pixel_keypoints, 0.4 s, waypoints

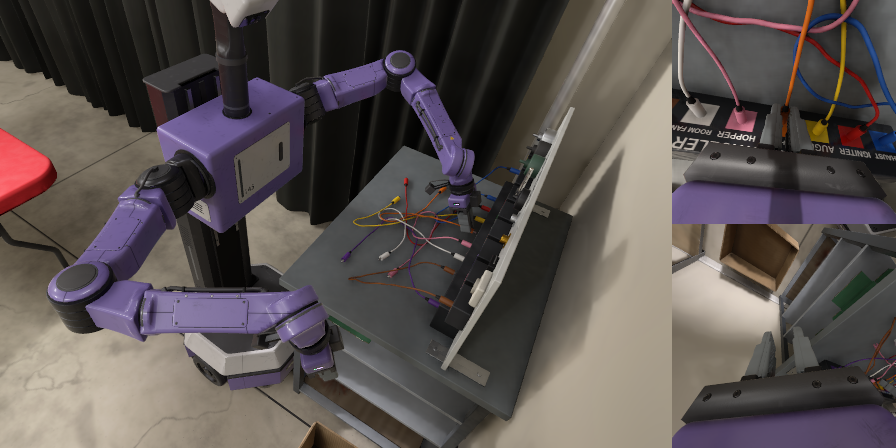R -16 268 775, 21 64 74, -20 -72 67, 27. L 382 5 1189, 28 81 52, 53 -58 62, 12. Base. Camera 1674, 8 -69 -72

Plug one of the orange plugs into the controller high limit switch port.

R475667500 L632455494639504490636510496 B500500500
